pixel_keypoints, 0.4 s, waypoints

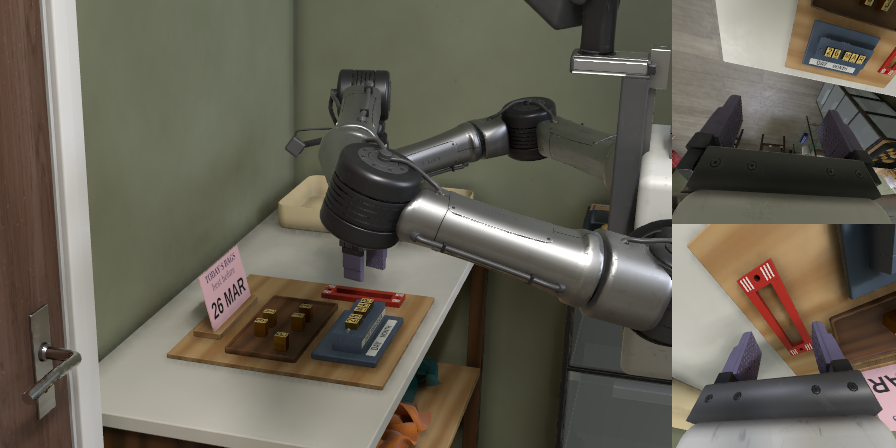R 53 80 2061, -1 95 32, -56 26 -78, 64. L 38 -21 1657, -1 95 33, 27 -31 91, 94. Camera 815, 1 -95 -32

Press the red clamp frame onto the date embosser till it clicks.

R528491505533570507521594503 L526361500
